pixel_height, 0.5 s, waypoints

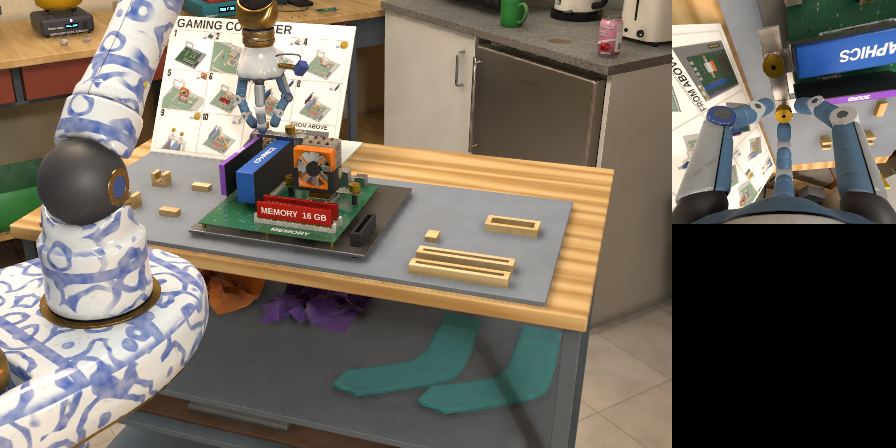R -147 512 1546, 0 100 0, -86 0 -51, 28, tips 0 -22 147, 19 11 147, -19 11 147. Base. Camera 638, -1 43 90, 100 2 0

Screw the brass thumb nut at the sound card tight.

R262121127500500500473t500509500i492495500m509495500 B500501500
